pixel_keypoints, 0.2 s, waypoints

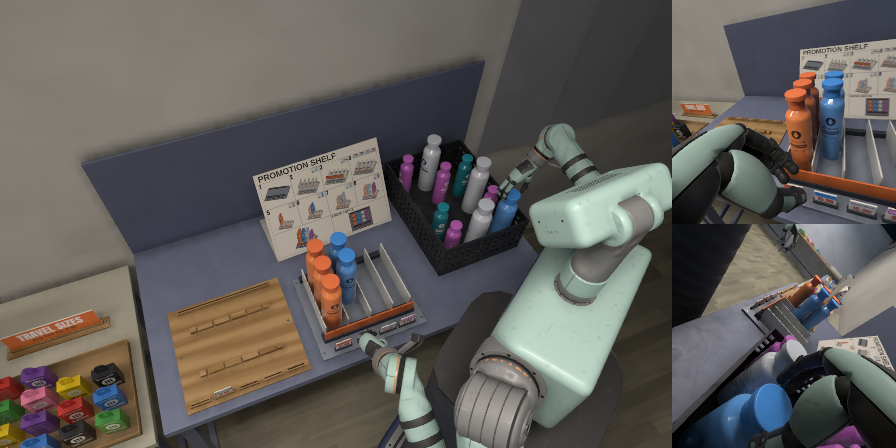R 532 -93 1485, 1 62 79, -93 30 -22, 54, tips 12 6 105, 20 72 106, 6 73 106. L 102 280 1204, 28 10 95, 88 36 -30, 13, tips 13 -27 104, 20 -52 106, 6 -52 105. Base. Camera 1348, -1 -62 -79

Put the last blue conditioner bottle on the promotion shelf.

R686411502685448502664459502t500500500i500499500m500499500 L529679500545673501535666499t500500500i500500500m500500500 B500500500
